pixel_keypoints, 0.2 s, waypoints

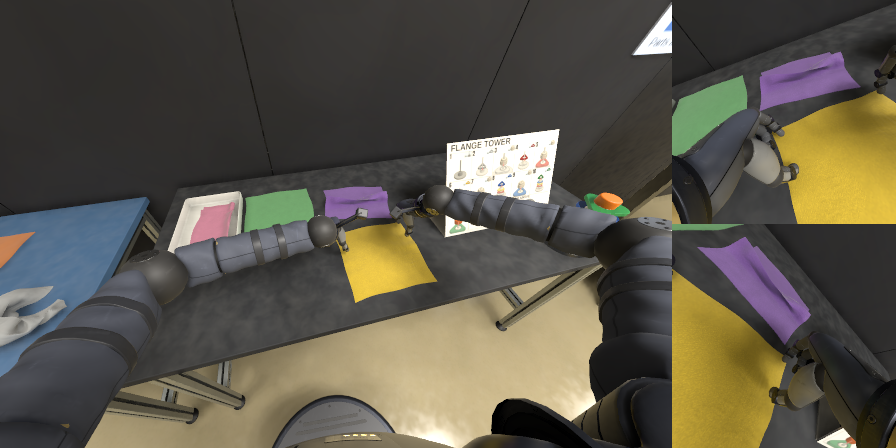R 226 9 756, 9 69 72, -25 -68 69, 29, tips 15 17 124, 15 78 126, 7 44 74, -10 41 66, -22 39 60. L 24 55 716, 37 59 72, 26 68 -69, 31, tips 15 -17 124, 14 -83 125, 7 -44 74, -10 -40 67, -21 -39 60. Base. Head -8 46. Camera 581, 0 -70 -72

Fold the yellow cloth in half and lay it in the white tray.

R575471471573517480567504471t500499501i500499500m500500500r500500500l501500499 L494499470511540478507525470t500500500i501506500r499500499l500500499 B500500500
